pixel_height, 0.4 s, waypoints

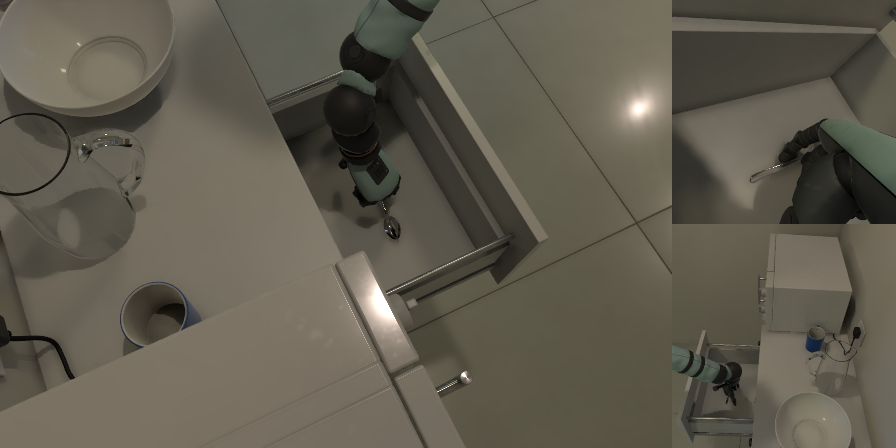R 53 975 456, -31 93 21, 76 37 -53, 52, tips 15 1 124, 25 92 126, 5 43 74, -11 40 66, -27 38 59. Base. Camera 1007, 0 93 36, 100 0 0

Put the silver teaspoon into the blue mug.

R345193032500500500499t500500500i500500500m500500500r500500500l500500500 B500500500
